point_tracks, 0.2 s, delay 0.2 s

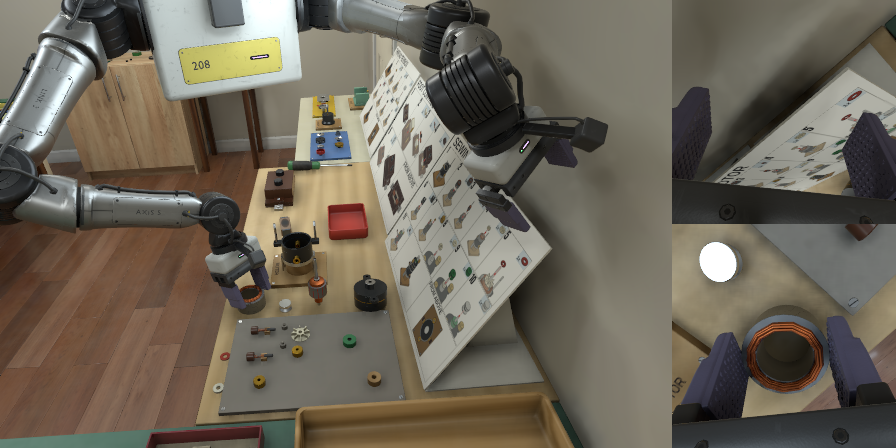R -170 134 897, 29 89 34, -61 45 -65, 57. L 256 -45 582, 64 58 51, -62 78 -10, 94. Base. Camera 1415, -5 -85 -53
0: (226.1, 237.4, 0.856)
1: (262.7, 280.9, 0.922)
2: (233.9, 302.2, 0.872)
10: (491.8, 123.3, 0.521)
11: (509.7, 222.6, 0.576)
12: (561.0, 153.8, 0.588)
base: (0.000, 0.000, 0.000)

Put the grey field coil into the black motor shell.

0: (224.0, 207.6, 0.828)
1: (260.1, 255.8, 0.891)
2: (234.4, 273.7, 0.847)
10: (491.8, 123.3, 0.521)
11: (509.7, 222.6, 0.576)
12: (561.0, 153.7, 0.588)
